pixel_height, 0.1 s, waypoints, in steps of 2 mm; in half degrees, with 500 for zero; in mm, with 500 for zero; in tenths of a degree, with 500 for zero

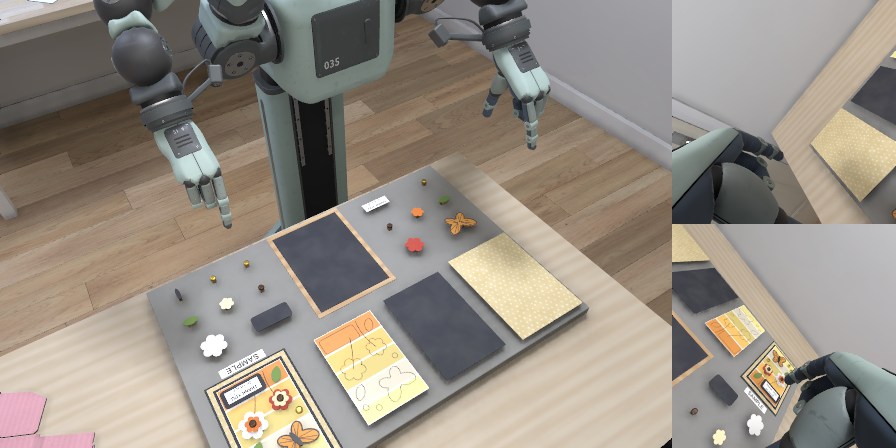R -193 499 520, 1 100 0, 51 0 -86, 56, tips 13 -7 104, 13 85 105, 5 37 62, -9 34 56. L 231 481 636, 0 100 0, -51 0 86, 56, tips 13 7 104, 13 -85 105, 5 -36 62, -9 -33 56. Base. Camera 1516, -4 73 68, 100 5 0

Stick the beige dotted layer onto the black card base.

R257215496500500501492t500503500i500496500m500500500r500500500 L515143506500500500492t500497500i500504500m500500500r500500500 B500499500
